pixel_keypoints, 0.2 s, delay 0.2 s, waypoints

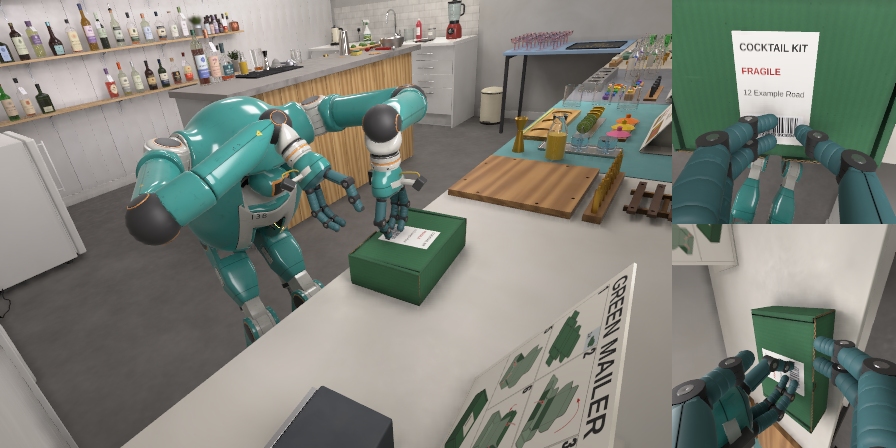R 22 -20 821, 63 78 -2, -52 44 73, 59, tips 0 -39 145, 12 38 147, -12 38 147. L 124 8 879, 16 85 50, -57 49 -65, 17, tips 0 19 147, 12 -15 146, -12 -15 146. Base. Camera 1326, -11 -88 -47

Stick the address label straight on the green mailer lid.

R457408396505477410483498410t500500500i500500500m500500500 L550432502551510505558500500t500497498i500499500m500500500 B500500500
